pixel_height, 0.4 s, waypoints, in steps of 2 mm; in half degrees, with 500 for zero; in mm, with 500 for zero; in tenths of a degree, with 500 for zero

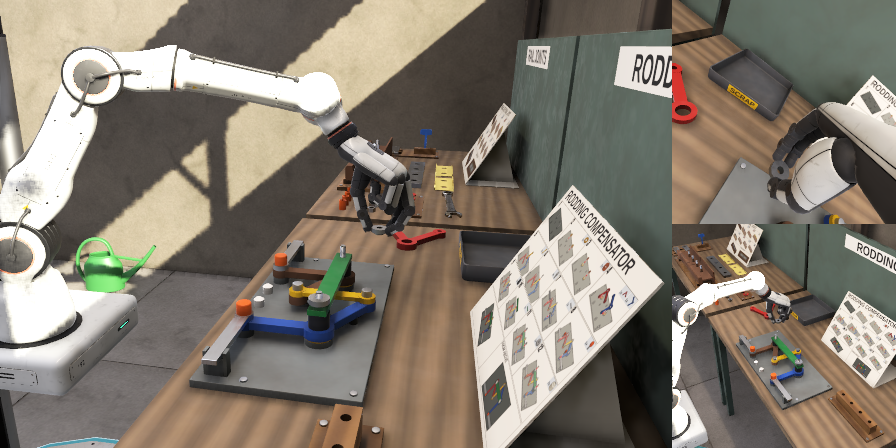R 99 364 1122, -1 100 -1, 98 1 -19, 25, tips 22 42 176, 33 88 178, 8 90 178, -14 61 80, -31 60 72. Base. Camera 1341, 1 31 95, 100 -2 0

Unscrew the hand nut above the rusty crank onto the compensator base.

R380254451501500499485t501518495i499491497m500491497r500500499l501500500 B500500500
